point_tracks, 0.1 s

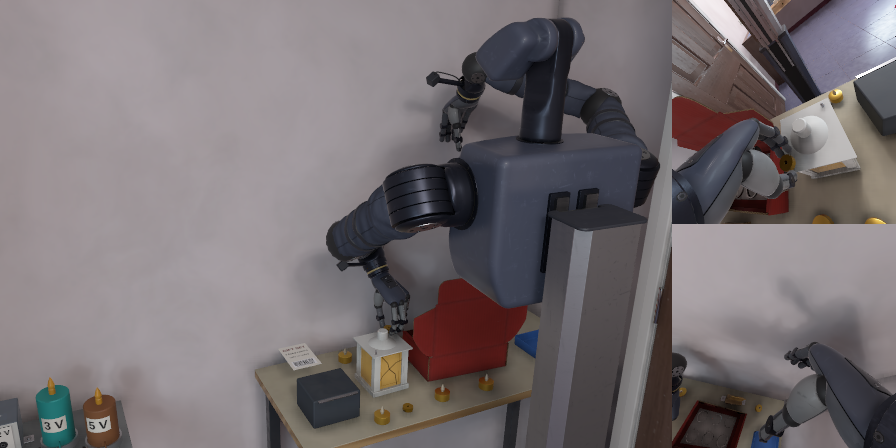R 295 -210 1665, -1 95 32, -16 -32 93, 96, tips 15 -12 123, 21 106 124, 4 106 125, -13 107 122, -28 104 102. L 136 267 1700, 0 95 33, -65 -25 72, 26, tips 15 -26 124, 24 -68 125, 7 -68 126, -10 -40 66, -22 -39 59. Camera 1721, 0 -95 -33
0: (453.4, 93.6, 1.626)
1: (458.1, 145.8, 1.611)
2: (443.2, 136.6, 1.719)
3: (0.015, -0.012, 0.123)
4: (0.021, 0.106, 0.124)
5: (0.004, 0.106, 0.125)
6: (-0.013, 0.107, 0.122)
7: (-0.028, 0.104, 0.102)
10: (388.5, 283.4, 1.661)
11: (380.9, 322.2, 1.716)
12: (393.5, 328.7, 1.683)
13: (0.015, -0.026, 0.124)
14: (0.024, -0.068, 0.125)
15: (0.007, -0.068, 0.126)
16: (-0.010, -0.040, 0.066)
17: (-0.022, -0.039, 0.059)

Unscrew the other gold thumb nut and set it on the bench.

0: (453.6, 93.6, 1.626)
1: (458.3, 145.8, 1.611)
2: (443.4, 136.6, 1.719)
10: (388.8, 283.1, 1.661)
11: (381.4, 322.1, 1.716)
12: (393.3, 328.2, 1.685)
13: (0.015, -0.029, 0.124)
14: (0.024, -0.065, 0.125)
15: (0.007, -0.065, 0.126)
17: (-0.021, -0.039, 0.060)
